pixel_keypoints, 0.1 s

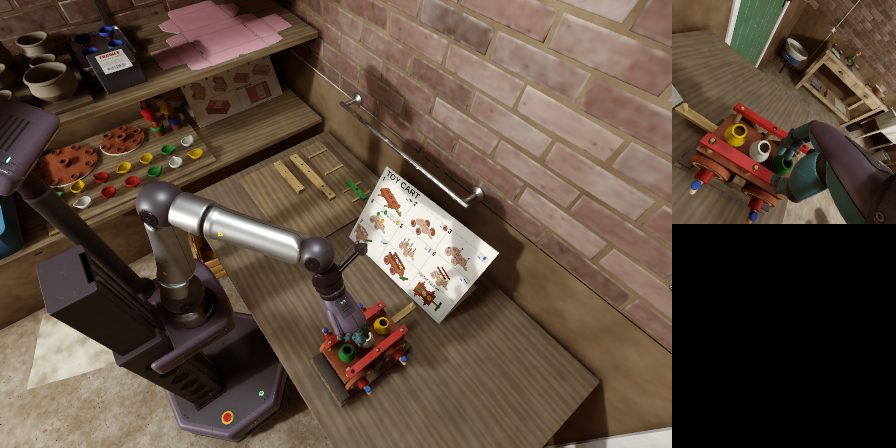R 37 249 858, -1 57 82, 59 67 -45, 28, tips 15 25 124, 24 68 125, 6 68 125, -10 41 65, -21 39 59. Base. Camera 1865, -1 -59 -81

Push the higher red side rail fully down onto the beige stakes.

R539654462522662467535688471t500500500i500500500m500500500r500500501l500500500
